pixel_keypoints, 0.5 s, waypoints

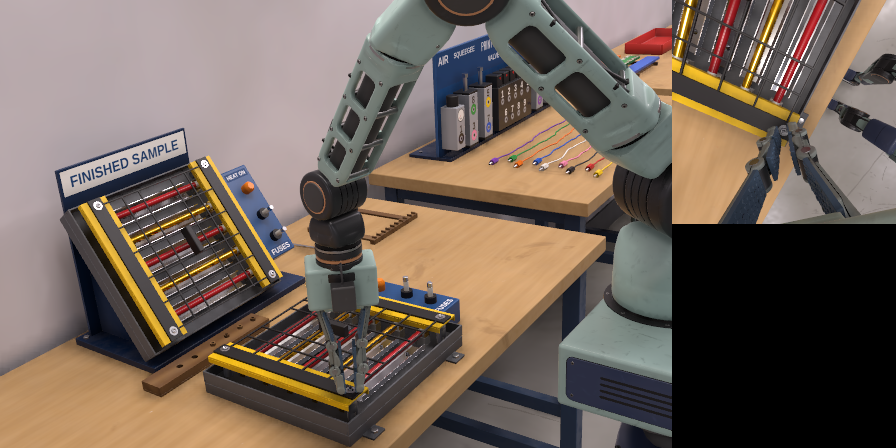R 19 217 1173, 8 93 36, 100 -10 3, 13. Base. Camera 714, -8 -93 -36

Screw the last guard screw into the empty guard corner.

R506613500507734489517717511 B500500500
